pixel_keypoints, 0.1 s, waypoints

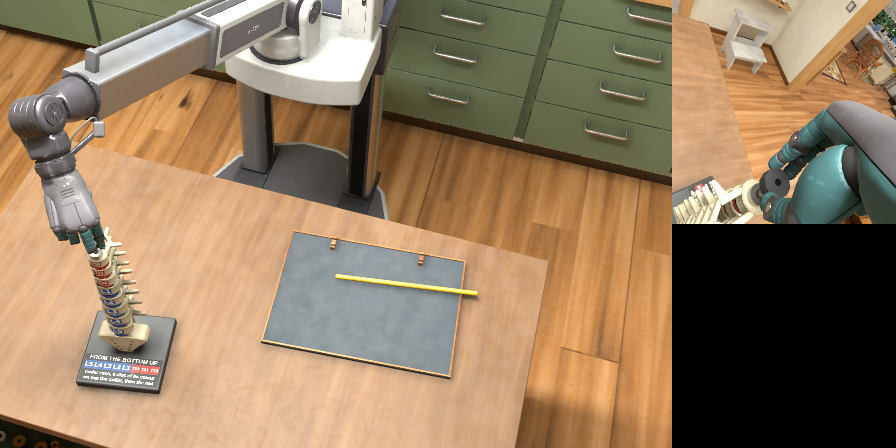R -417 24 1485, -2 59 81, 43 73 -53, 20, tips 15 29 122, 24 63 123, 6 64 123, -8 28 64, -17 31 57. Base. Camera 1615, 3 -60 -80

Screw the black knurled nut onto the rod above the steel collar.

R244458503257514500261530505t502513496i499494499m501495498r500500499l501500501 B500500500
